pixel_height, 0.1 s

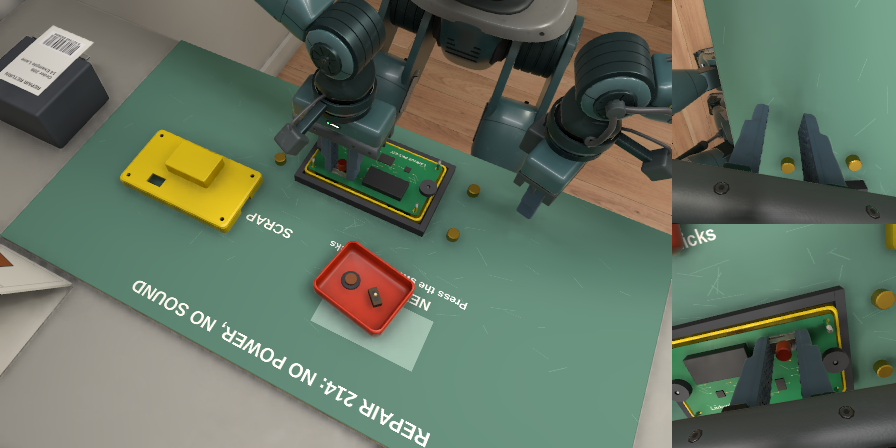R 9 571 401, 0 100 -1, -88 0 47, 21. L 251 565 346, 0 100 0, -69 0 -73, 28. Base. Camera 617, 0 88 48, 100 0 0

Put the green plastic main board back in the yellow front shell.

R341164046501500499515 L535197053 B500500500
